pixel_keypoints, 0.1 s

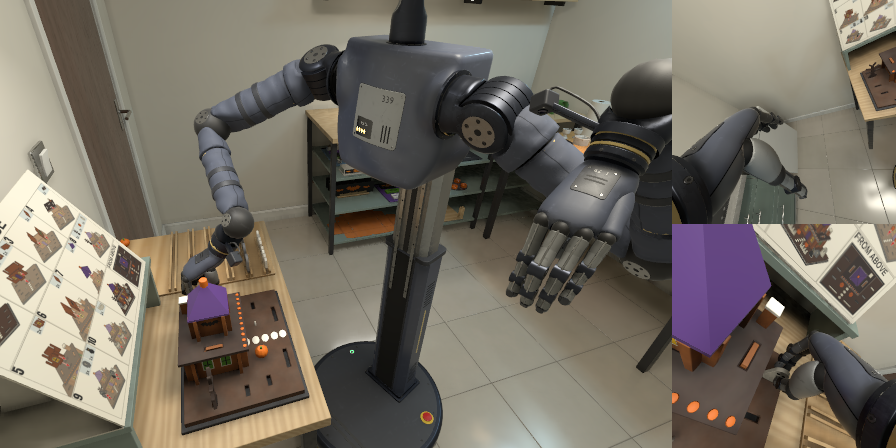R -326 183 931, -3 84 54, -96 14 -26, 10, tips 15 34 125, 24 58 126, 7 59 126, -10 43 56, -22 42 51. L 250 55 458, -3 84 54, 73 -34 58, 96, tips 15 12 123, 21 -106 124, 4 -106 125, -13 -107 122, -28 -104 102. Base. Camera 731, 3 -84 -54

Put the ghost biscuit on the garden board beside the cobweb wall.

R358542494379597498354603490t500485500i500516500m500515500r500497505l501498504 L739432500 B500500500
